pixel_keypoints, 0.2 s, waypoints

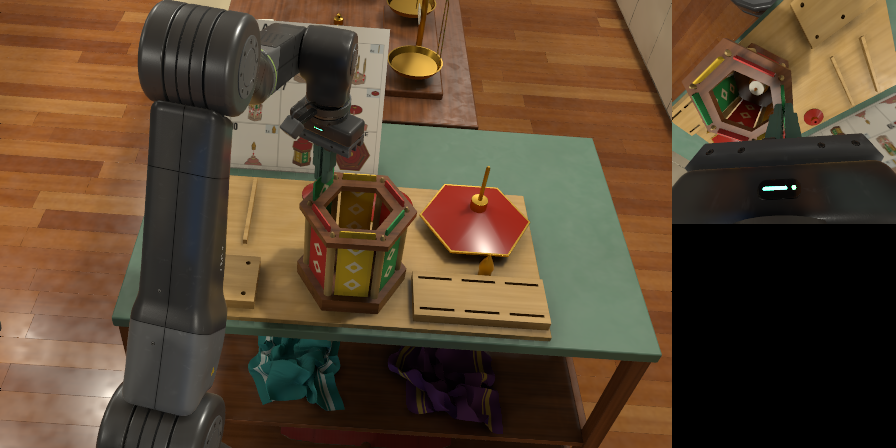R -20 -84 1232, -6 71 70, -84 -41 34, 3. Base. Camera 1039, 6 -70 -71

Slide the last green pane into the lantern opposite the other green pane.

R491350511491439511482433510 B500500500
